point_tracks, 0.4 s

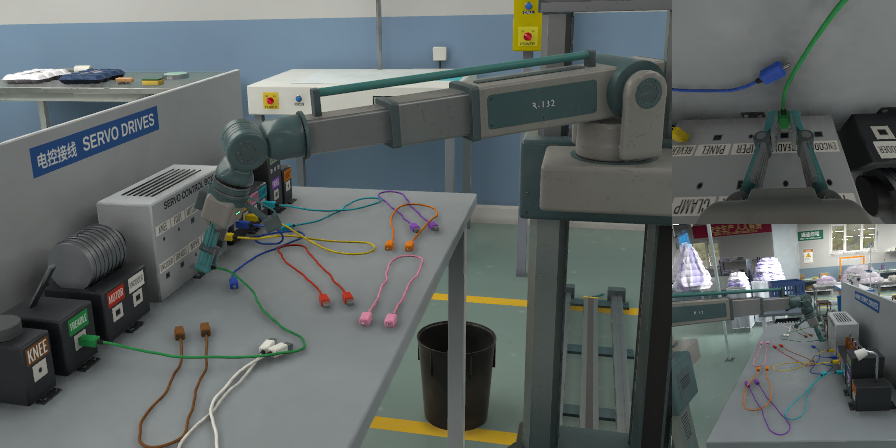R -227 65 1463, -33 87 38, -28 29 -91, 14. Base. Camera 537, -4 -95 -30
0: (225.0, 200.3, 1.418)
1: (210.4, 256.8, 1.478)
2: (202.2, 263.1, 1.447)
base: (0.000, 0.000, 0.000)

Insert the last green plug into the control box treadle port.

0: (221.0, 199.5, 1.419)
1: (204.8, 257.2, 1.474)
2: (200.0, 260.9, 1.455)
